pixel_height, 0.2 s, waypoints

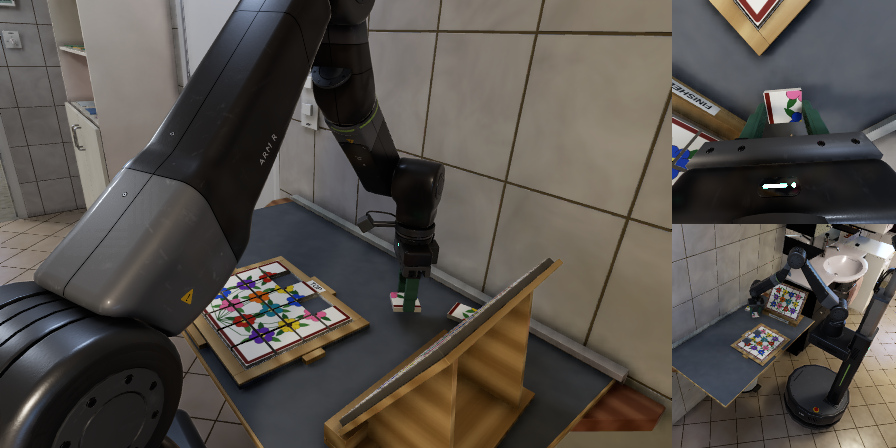R 150 434 673, 0 100 0, -2 0 100, 50. Base. Camera 500, 2 40 92, 100 -4 0

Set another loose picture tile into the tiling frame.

R396289078500473500495 B500500500
